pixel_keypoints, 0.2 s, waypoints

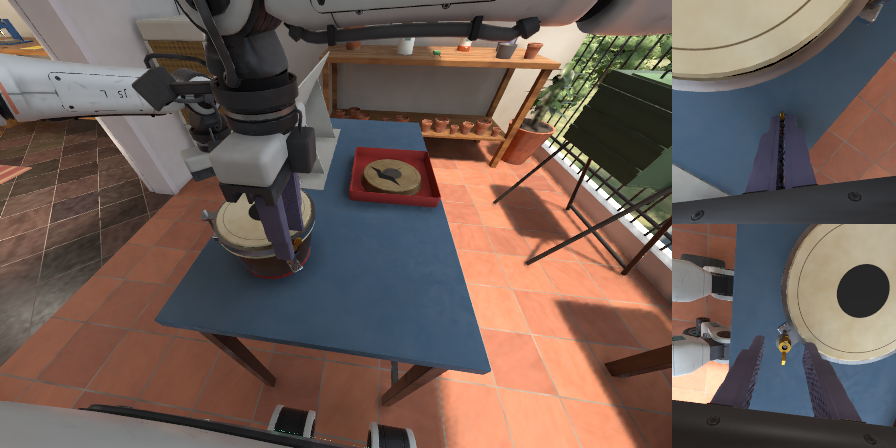R -68 19 331, 0 69 72, 14 -71 69, 44. L -235 -39 559, -1 69 72, -80 43 -42, 3. Base. Head 8 46. Camera 404, 0 -69 -72

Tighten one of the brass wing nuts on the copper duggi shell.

R446418465454553473466502476 L389412500402477503408473497 B500500500
